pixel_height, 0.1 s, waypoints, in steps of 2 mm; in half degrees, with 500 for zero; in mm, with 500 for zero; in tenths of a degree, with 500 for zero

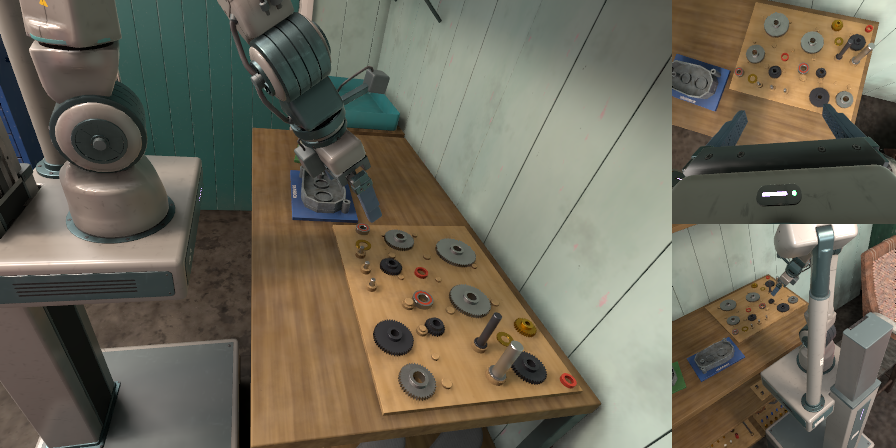R 67 291 484, 45 85 27, 50 1 -87, 110. Base. Camera 1341, 9 59 80, 99 -15 0

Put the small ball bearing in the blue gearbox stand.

R351189524 B500500500
